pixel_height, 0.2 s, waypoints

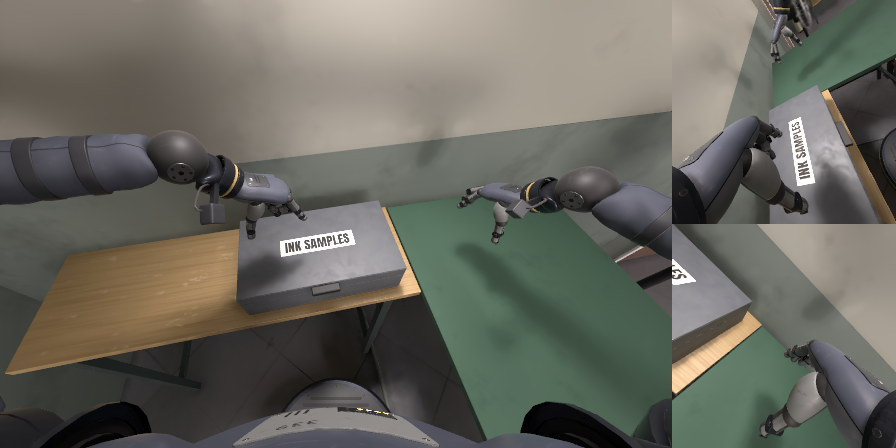R 349 476 382, 0 100 0, -36 0 93, 96, tips 15 -12 123, 21 105 124, 4 107 125, -13 107 122, -28 105 102. L -119 412 320, 0 100 0, -90 0 -44, 70, tips 15 12 122, 15 -101 125, 6 -44 74, -10 -40 66, -21 -39 59. Base. Head 0 52. Camera 674, 0 79 62, 100 0 0

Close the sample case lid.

done
